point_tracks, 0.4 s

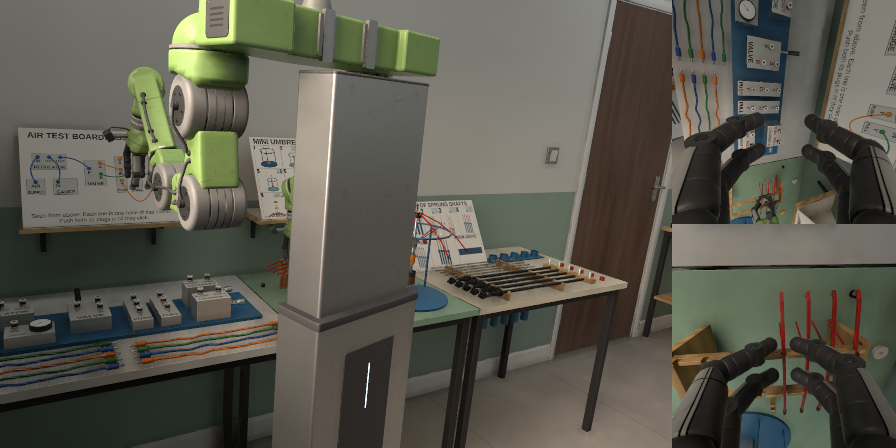R -133 126 1722, -3 94 33, -49 -31 81, 12, tips 18 -14 146, 18 14 147, -18 15 146, -18 -14 146. L -513 -117 1349, -28 82 50, -50 -57 65, 40, tips 18 28 147, 18 -28 146, -18 -28 147, -18 28 146. Base. Camera 639, 7 -97 -22
0: (294.9, 227.0, 1.682)
1: (296.7, 263.0, 1.709)
2: (292.5, 259.4, 1.735)
3: (0.018, -0.014, 0.146)
4: (0.018, 0.014, 0.147)
5: (-0.018, 0.015, 0.146)
6: (-0.018, -0.014, 0.146)
10: (141.1, 136.0, 1.289)
11: (134.0, 172.0, 1.369)
12: (139.8, 183.9, 1.330)
13: (0.018, 0.028, 0.147)
14: (0.018, -0.028, 0.146)
15: (-0.018, -0.028, 0.147)
16: (-0.018, 0.028, 0.146)
base: (0.000, 0.000, 0.000)

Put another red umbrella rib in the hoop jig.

0: (295.2, 232.1, 1.687)
1: (297.0, 267.7, 1.715)
2: (292.9, 264.2, 1.740)
10: (141.1, 136.0, 1.289)
11: (134.0, 172.1, 1.369)
12: (139.8, 183.9, 1.330)
